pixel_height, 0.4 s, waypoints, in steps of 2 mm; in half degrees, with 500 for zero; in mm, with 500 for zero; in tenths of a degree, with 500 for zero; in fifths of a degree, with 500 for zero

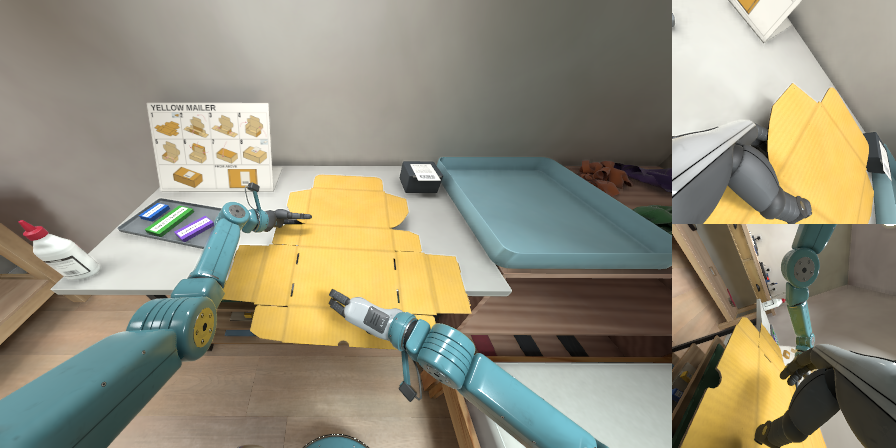R 31 495 258, -23 76 61, -85 -46 25, 68, tips 16 4 125, 21 87 126, 4 87 125. L -94 462 541, 98 14 15, 20 -70 -68, 66, tips 15 -6 124, 21 -88 125, 4 -88 126. Base. Head 0 42. Camera 1429, 0 67 74, 100 0 0

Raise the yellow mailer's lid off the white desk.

R352288472497497475498t500502500i500500500m500500500 L305217484500500500499t500501500i500500501m500500500 B500500500 E501500
